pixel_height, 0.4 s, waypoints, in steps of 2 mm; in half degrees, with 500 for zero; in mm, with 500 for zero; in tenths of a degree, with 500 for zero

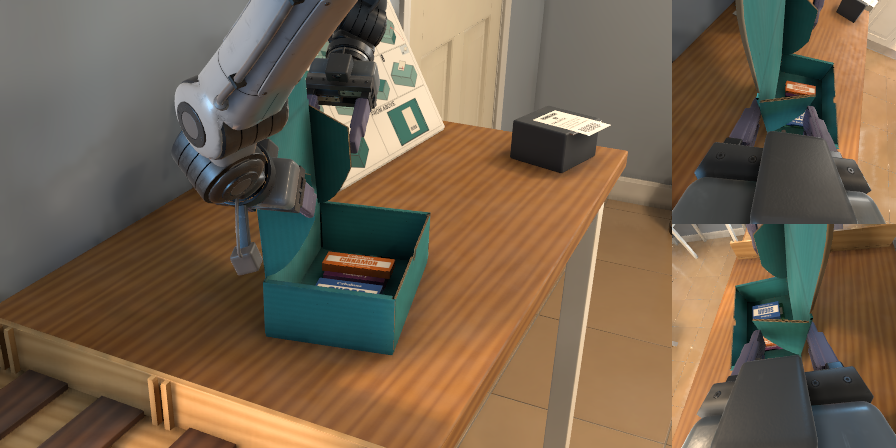R -9 428 1156, -20 57 -79, -97 1 26, 60. L -66 429 952, 22 57 79, 97 -1 -25, 60. Base. Camera 1457, 0 43 90, 100 0 0

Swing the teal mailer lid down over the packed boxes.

R326138514500498500460 L276200514500502500460 B500500500
